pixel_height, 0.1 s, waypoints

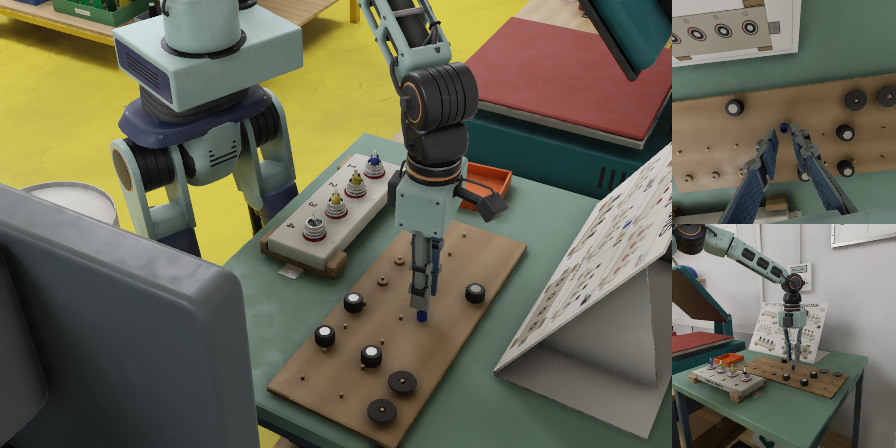R 107 704 783, 0 100 0, -39 0 -92, 22. Base. Camera 771, -1 61 79, 100 1 0

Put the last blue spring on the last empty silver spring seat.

R423296050500500500501 B501500500
